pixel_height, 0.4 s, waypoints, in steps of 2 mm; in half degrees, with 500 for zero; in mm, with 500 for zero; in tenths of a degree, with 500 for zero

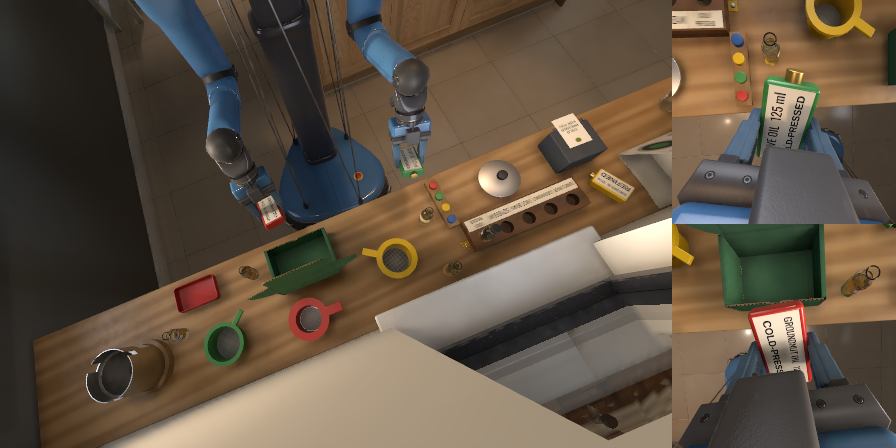R -259 776 275, 20 91 -37, -88 0 -47, 55. L 120 774 407, 6 91 -42, -99 0 -14, 55. Base. Camera 1741, -10 95 28, 99 10 0

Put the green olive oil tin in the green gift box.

R269209483500500500483 L408159484500500500482 B504409519
